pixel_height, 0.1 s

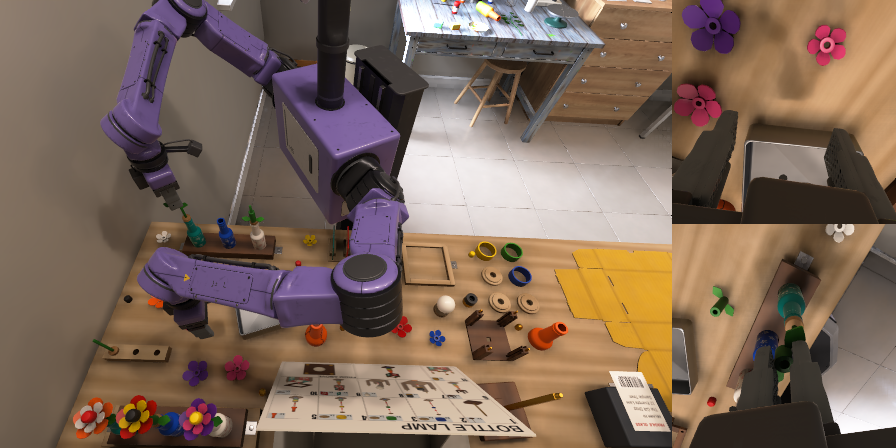R -345 605 482, 0 100 0, -57 0 82, 14. L -248 714 248, 1 100 0, -26 0 97, 67. Base. Camera 833, 4 81 58, 100 -5 0

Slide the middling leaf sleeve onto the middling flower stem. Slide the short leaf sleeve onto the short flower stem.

R172200228500500500496 L194348080499472501500 B500500500
